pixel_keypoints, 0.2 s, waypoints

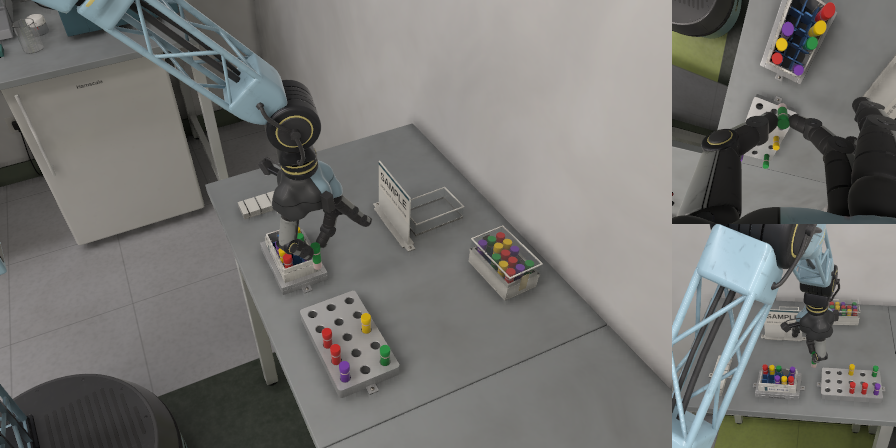R -39 34 1072, 10 70 71, 70 -56 45, 13, tips 0 -20 176, 30 98 176, 0 16 178, -30 103 173. Base. Camera 910, -5 -73 -68

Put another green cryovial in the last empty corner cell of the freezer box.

R449429535455506535464498528t500506498i500500500m500488496r500506496 B500500500
